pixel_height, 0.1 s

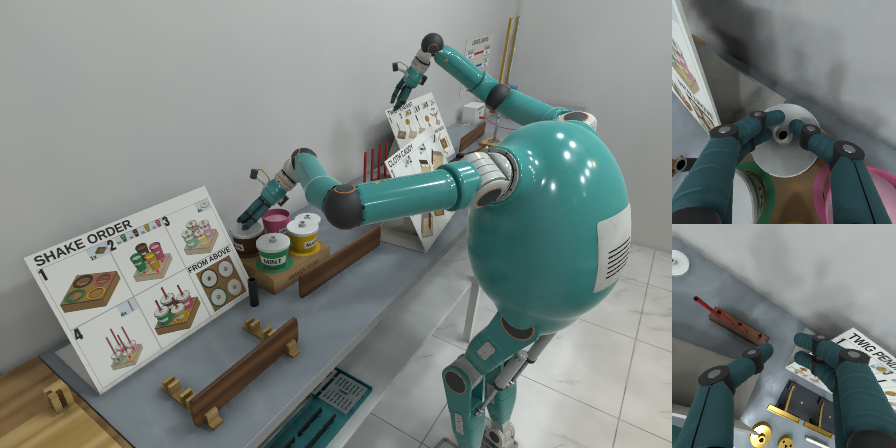R 216 389 1619, -41 87 26, 6 -26 96, 22, tips 0 -21 146, 12 19 146, -12 19 146. L -251 583 1092, -71 68 -15, -1 21 98, 11, tips 0 14 145, 12 -7 144, -12 -21 146. Base. Camera 722, 0 48 88, 100 0 0

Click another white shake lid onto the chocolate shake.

R396103333500500500499t500500500i500499500m500499500 L243219141501500500508t500504500i500494501m500495500 B500500500
